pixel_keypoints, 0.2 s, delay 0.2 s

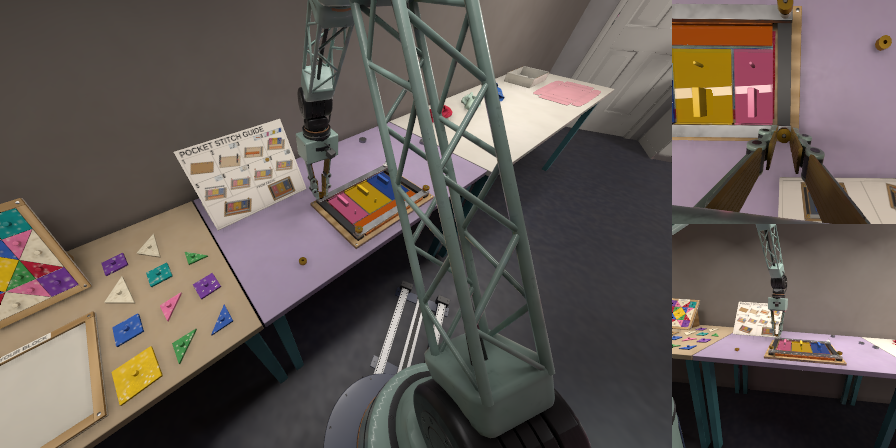R -61 -129 965, 0 67 74, -86 38 -34, 25. Base. Head -13 48. Camera 705, 0 -67 -74

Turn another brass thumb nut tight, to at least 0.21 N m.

R482410498491445501477453496 B500500500
